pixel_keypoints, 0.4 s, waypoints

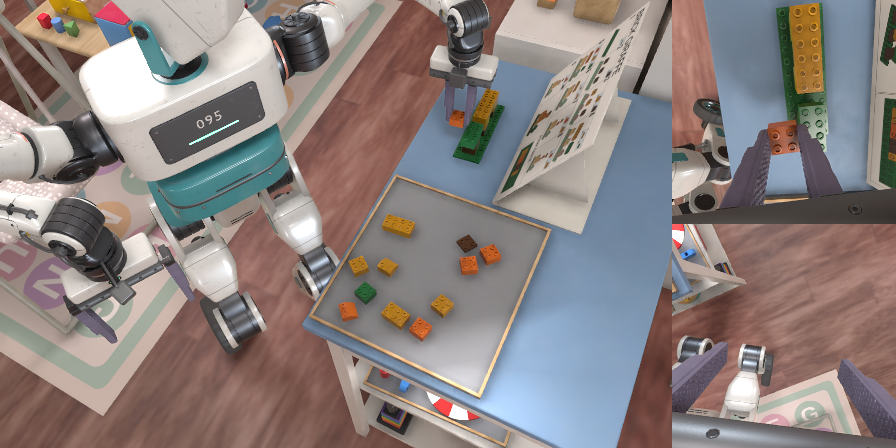R -308 147 961, 11 55 82, -86 47 -20, 128. L 274 -242 1303, 10 56 82, 91 29 -31, 30. Camera 1829, -11 -55 -82

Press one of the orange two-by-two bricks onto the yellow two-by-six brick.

R284579500355598500272665500 L656225520658293520642286518
